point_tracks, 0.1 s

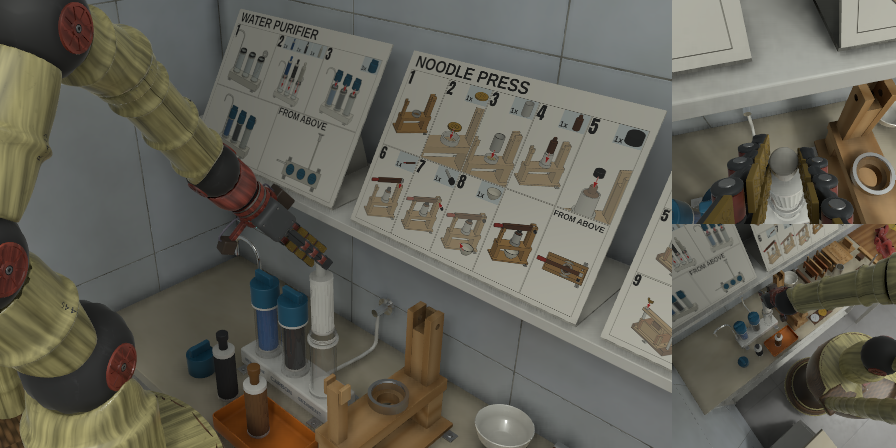R -33 56 1233, 55 50 67, 55 39 -74, 23. Camera 992, -1 -88 -48
0: (274.8, 220.9, 1.152)
1: (309.7, 249.9, 1.248)
2: (322.6, 260.1, 1.217)

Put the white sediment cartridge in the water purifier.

0: (274.7, 227.1, 1.157)
1: (312.7, 258.2, 1.245)
2: (318.8, 263.1, 1.230)
